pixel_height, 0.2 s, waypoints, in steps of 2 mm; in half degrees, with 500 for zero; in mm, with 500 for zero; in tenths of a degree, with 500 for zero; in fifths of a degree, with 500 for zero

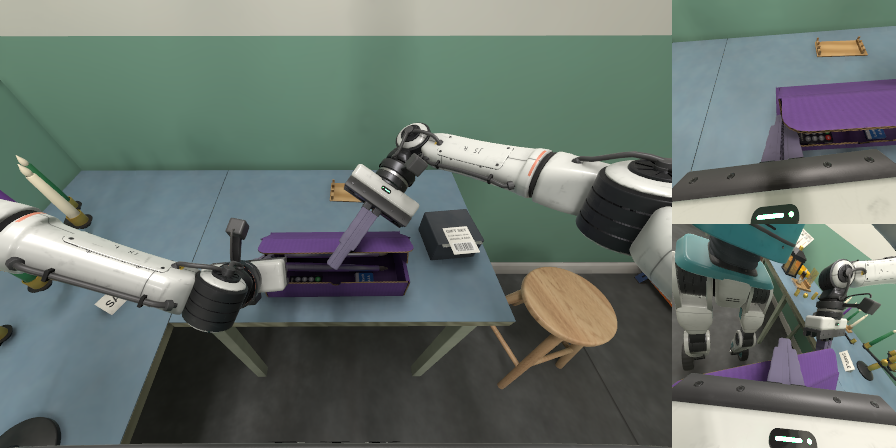R -1 411 259, -58 48 -66, -82 -36 45, 0. L -149 503 319, -1 73 68, 100 -5 7, 2. Base. Head 0 50. Camera 1363, 0 77 64, 100 0 0

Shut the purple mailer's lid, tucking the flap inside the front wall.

R335264467509500498500 L267259430499500500498 B500500500 E501500
